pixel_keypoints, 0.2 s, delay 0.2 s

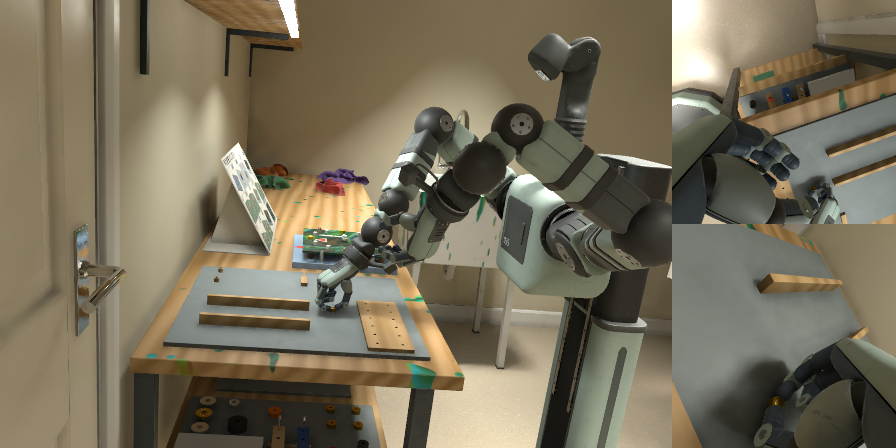R -10 192 1259, -10 97 24, -92 1 -40, 2, tips 15 28 89, 16 48 91, 6 36 59, -9 34 52. L 79 22 904, -62 -1 78, -6 -100 -6, 25, tips 12 -21 105, 18 -58 106, 4 -58 106, -10 -58 102. Base. Camera 500, 9 -97 -24

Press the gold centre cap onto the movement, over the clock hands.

R502526494499605493493605495t501505498i501494498m500500496r500501497 L607522500548496500550542500t500500500i500500500m500500500 B500500500
